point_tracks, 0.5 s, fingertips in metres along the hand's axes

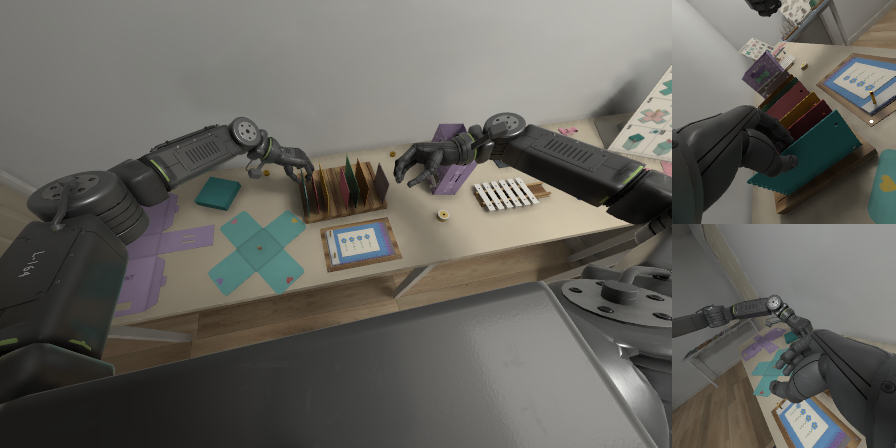R 147 -95 470, -61 79 -1, -74 -58 34, 16, tips 13 25 104, 18 54 105, 3 54 105, -11 54 102, -23 56 91. L -98 -133 661, 13 46 88, -96 27 1, 12, tips 13 -27 105, 20 -52 106, 5 -52 106, -8 -34 55, -18 -33 50. Base. Head -12 60. Camera 1420, 0 -50 -87
0: (439.6, 133.1, 0.472)
1: (412.2, 182.3, 0.464)
2: (397.6, 173.6, 0.476)
3 thumb: (0.013, 0.025, 0.104)
4 index: (0.018, 0.054, 0.105)
5 middle: (0.003, 0.054, 0.105)
6 ring: (-0.011, 0.054, 0.102)
7 little: (-0.023, 0.056, 0.091)
10: (288.9, 146.8, 0.556)
11: (296.4, 179.3, 0.661)
12: (307.0, 176.3, 0.661)
13 thumb: (0.013, -0.027, 0.105)
14 index: (0.020, -0.052, 0.106)
15 middle: (0.005, -0.052, 0.106)
16 ring: (-0.008, -0.034, 0.055)
17 little: (-0.018, -0.033, 0.050)
base: (0.000, 0.000, 0.000)
head: (-0.205, 1.048)

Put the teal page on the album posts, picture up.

0: (439.7, 133.1, 0.472)
1: (412.3, 182.3, 0.464)
2: (397.6, 173.6, 0.476)
3 thumb: (0.013, 0.026, 0.104)
5 middle: (0.003, 0.053, 0.105)
10: (289.2, 147.5, 0.558)
11: (298.4, 179.2, 0.663)
12: (305.3, 177.3, 0.663)
13 thumb: (0.013, -0.032, 0.105)
14 index: (0.020, -0.045, 0.106)
15 middle: (0.005, -0.046, 0.106)
16 ring: (-0.008, -0.034, 0.056)
17 little: (-0.017, -0.033, 0.050)
head: (-0.206, 1.047)
